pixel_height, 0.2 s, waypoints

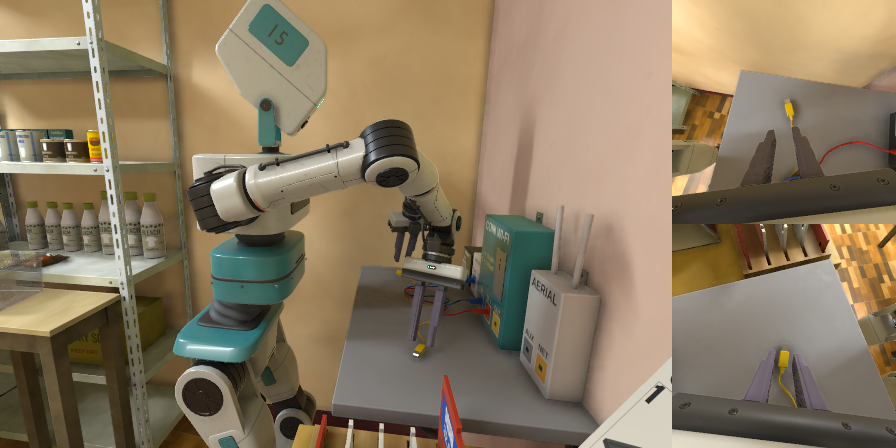R 189 383 650, -21 93 -31, -83 0 56, 28. L 226 331 1066, -6 93 37, 98 0 17, 28. Base. Camera 416, 0 20 98, 100 -1 0

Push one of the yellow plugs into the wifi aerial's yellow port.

R420344017500498500500 L402256086 B500500500
